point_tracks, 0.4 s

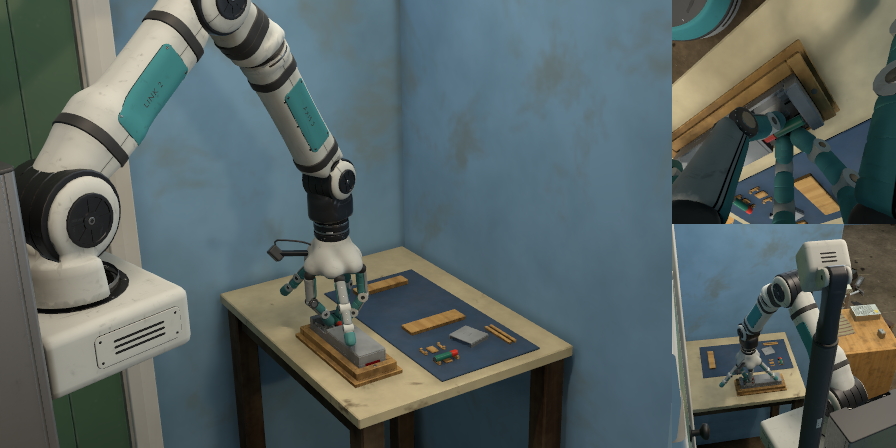R 0 158 1752, 4 93 36, 86 -22 46, 11, tips 0 -12 147, 114 -37 128, 8 12 144, -8 11 144, -109 -36 133. Camera 828, -4 -93 -36
0: (331.6, 250.7, 1.709)
1: (327.1, 317.2, 1.745)
2: (342.4, 312.6, 1.759)
3: (0.000, -0.012, 0.147)
4: (0.114, -0.037, 0.128)
5: (0.008, 0.012, 0.144)
6: (-0.008, 0.011, 0.144)
7: (-0.109, -0.036, 0.133)

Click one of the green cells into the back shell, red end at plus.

0: (330.1, 246.1, 1.704)
1: (325.7, 312.9, 1.740)
2: (340.9, 308.3, 1.754)
4: (0.115, -0.038, 0.127)
5: (0.007, 0.012, 0.144)
7: (-0.110, -0.036, 0.132)
